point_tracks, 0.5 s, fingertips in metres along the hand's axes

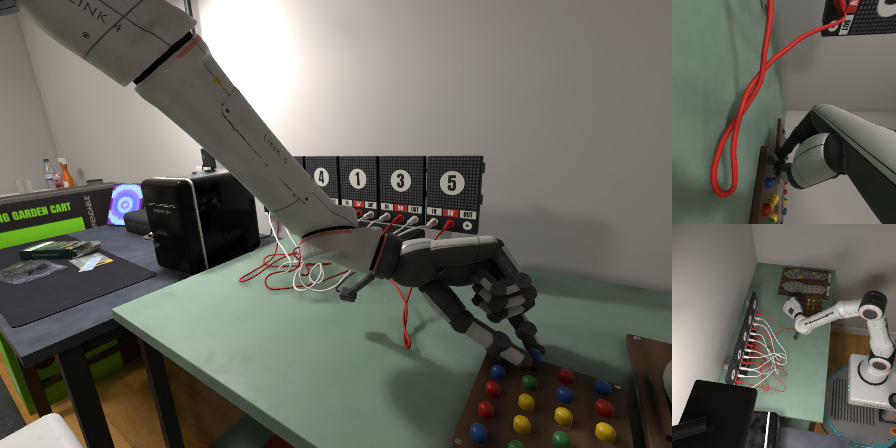R 239 159 416, 55 71 -45, 83 -38 41, 0, tips 19 53 177, 23 82 178, 9 62 95, -14 59 85, -30 57 77. Base. Camera 1097, -6 -96 -28
0: (454.3, 274.4, 0.470)
1: (516.2, 351.0, 0.412)
2: (525.4, 342.6, 0.420)
3 thumb: (0.019, 0.053, 0.177)
4 index: (0.023, 0.082, 0.178)
5 middle: (0.009, 0.062, 0.095)
6 ring: (-0.014, 0.059, 0.085)
7 little: (-0.030, 0.057, 0.077)
base: (0.000, 0.000, 0.000)

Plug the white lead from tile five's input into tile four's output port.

0: (452.6, 279.1, 0.473)
1: (515.8, 354.6, 0.413)
2: (524.7, 346.2, 0.422)
3 thumb: (0.020, 0.058, 0.176)
4 index: (0.024, 0.077, 0.177)
6 ring: (-0.015, 0.059, 0.085)
7 little: (-0.030, 0.058, 0.076)
